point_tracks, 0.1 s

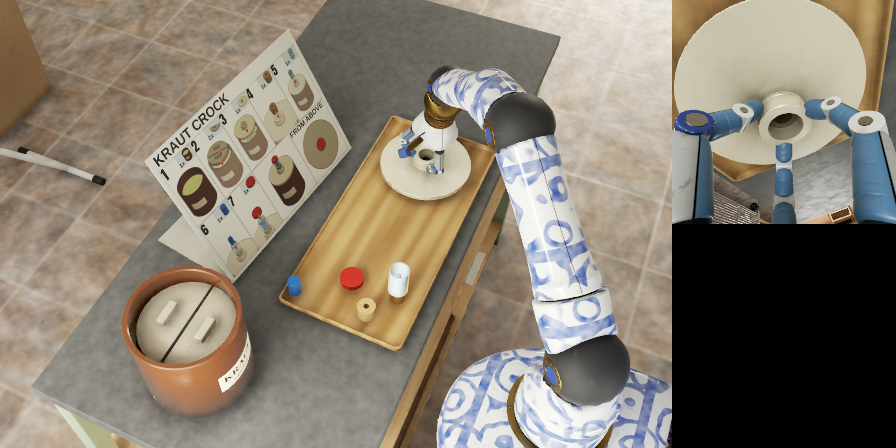R 191 -143 1573, -5 42 91, -23 -89 40, 43, tips 0 -29 145, 26 15 146, -25 14 146. Base. Camera 2068, -2 -60 -80
0: (435.5, 124.1, 1.464)
1: (430.1, 167.6, 1.561)
2: (421.7, 142.2, 1.586)
3: (0.000, -0.029, 0.145)
4: (0.026, 0.015, 0.146)
5: (-0.025, 0.014, 0.146)
base: (0.000, 0.000, 0.000)

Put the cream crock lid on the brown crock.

0: (436.1, 116.9, 1.447)
1: (429.3, 158.0, 1.547)
2: (422.6, 138.3, 1.565)
3: (0.000, 0.006, 0.125)
4: (-0.017, -0.010, 0.113)
5: (0.017, -0.010, 0.112)
